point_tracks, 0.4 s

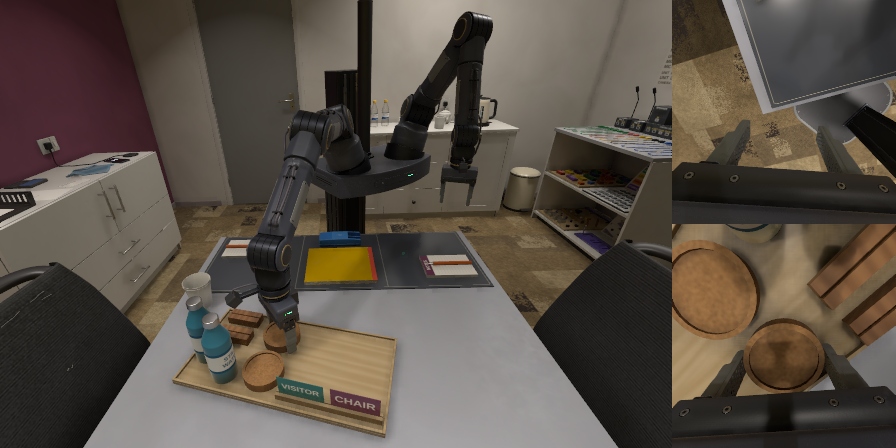R -124 255 728, 3 89 46, -57 -36 73, 83. L 416 -83 1105, 3 89 46, -93 -14 33, 76. Base. Camera 581, -3 -89 -46
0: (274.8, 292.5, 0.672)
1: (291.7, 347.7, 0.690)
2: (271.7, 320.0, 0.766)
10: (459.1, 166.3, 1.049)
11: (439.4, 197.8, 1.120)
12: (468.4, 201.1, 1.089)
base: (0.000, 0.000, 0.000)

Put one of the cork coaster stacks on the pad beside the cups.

0: (270.1, 276.5, 0.669)
1: (285.6, 330.3, 0.692)
2: (268.7, 307.9, 0.757)
10: (459.2, 166.3, 1.049)
11: (439.5, 197.8, 1.120)
12: (468.4, 201.1, 1.089)
